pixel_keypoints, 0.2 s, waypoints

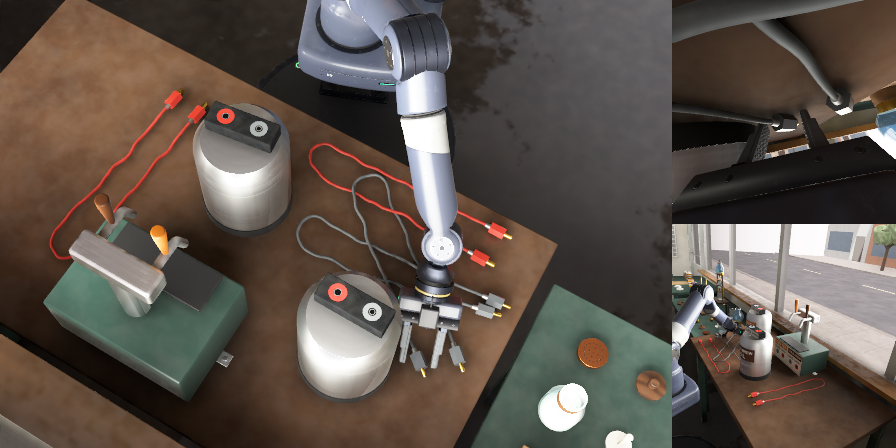R 150 240 1625, -15 94 30, 98 17 -4, 46. Camera 1590, 3 -41 -91

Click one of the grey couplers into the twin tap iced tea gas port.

R594607502574695502588699503
